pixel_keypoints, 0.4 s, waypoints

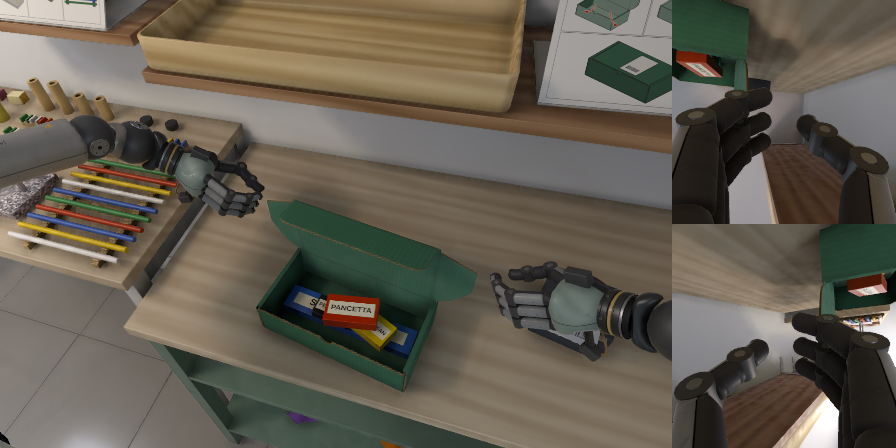R 274 95 702, -56 -13 82, -73 54 -42, 21, tips 0 -23 144, 23 16 146, 0 16 146, -23 16 146. L -163 -59 871, 89 39 25, 14 -75 65, 22, tips 0 21 145, 23 -19 147, 0 -19 147, -23 -18 147. Base. Camera 763, -6 -66 -75

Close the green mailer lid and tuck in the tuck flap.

R748620499679575500663601497t500502501i500503501m500503501r500502501 L358416498419441501414467497t500500500i500500500m500500500r500499500 B500500500
